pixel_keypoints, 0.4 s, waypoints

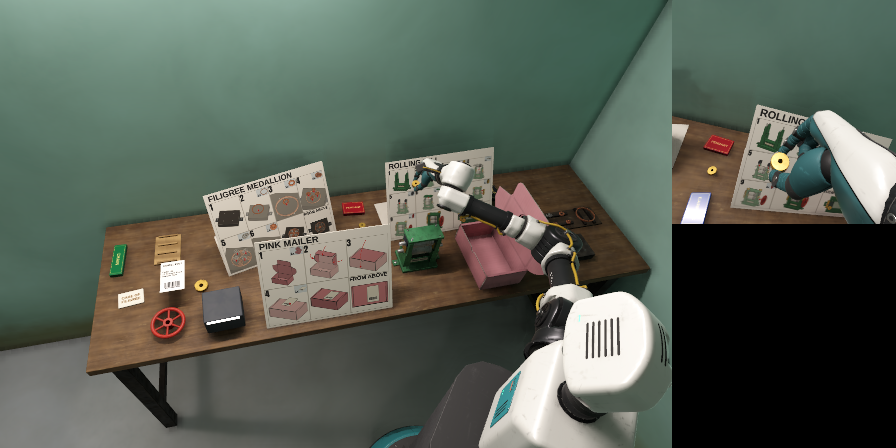R 260 -131 1416, -34 48 81, 4 -85 52, 11, tips 15 29 125, 15 65 126, 6 45 63, -10 43 56, -22 42 51. Base. Camera 1319, 3 -63 -77

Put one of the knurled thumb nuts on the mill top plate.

R598405500579442502579434498t501509497i501490497m500500501r500499500l500500500 B448486481
